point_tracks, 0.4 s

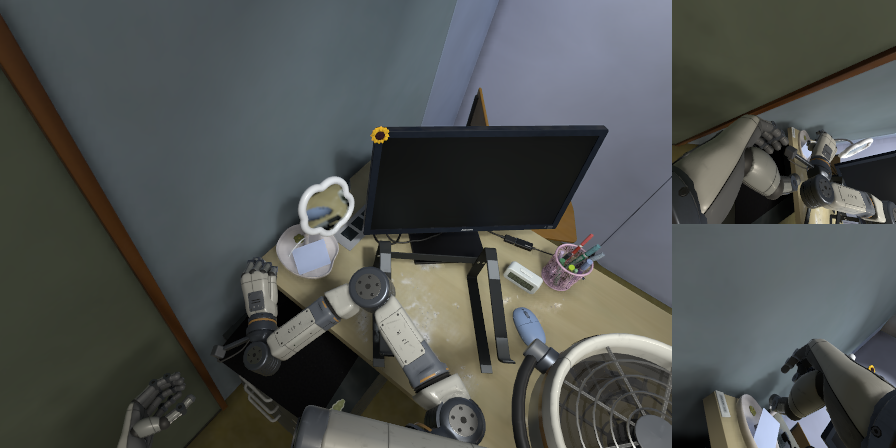R -172 111 1034, 10 -35 93, -28 -91 -31, 22, tips 15 21 124, 15 73 125, 6 43 74, -10 40 66, -22 39 59. L -291 311 825, 76 -50 42, 62 37 -69, 47, tips 15 -16 124, 21 -77 125, 4 -78 125, -12 -78 122, -27 -81 110. Camera 1038, 6 -58 -81
0: (247.4, 295.9, 0.922)
1: (264.8, 278.0, 1.040)
2: (258.9, 262.3, 1.027)
3: (0.015, 0.021, 0.124)
4: (0.015, 0.073, 0.125)
5: (0.006, 0.043, 0.074)
6: (-0.010, 0.040, 0.066)
7: (-0.022, 0.039, 0.059)
10: (118.2, 433.6, 0.775)
11: (186.9, 400.5, 0.802)
12: (173.5, 378.1, 0.848)
13: (0.015, -0.016, 0.124)
14: (0.021, -0.077, 0.125)
15: (0.004, -0.078, 0.125)
16: (-0.012, -0.078, 0.122)
17: (-0.027, -0.081, 0.110)

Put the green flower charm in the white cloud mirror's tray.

done
